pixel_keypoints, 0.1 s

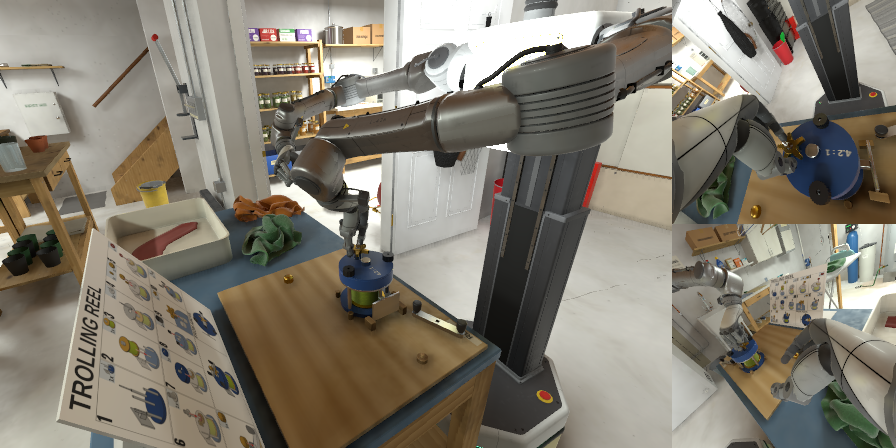R -87 -128 946, 71 68 -18, -55 38 -74, 21, tips 14 25 134, 17 77 135, 7 47 80, -11 44 71. L 44 49 721, 5 90 43, -48 40 -78, 17, tips 15 -26 134, 16 -72 136, 7 -47 80, -11 -44 71. Base. Camera 498, -4 -90 -43

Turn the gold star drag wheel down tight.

R442395501473432497466437504t500500500i499500500m500500500r500500500 L517456502515534507522526496t501495500i500506500m499500500r500500500 B500500500
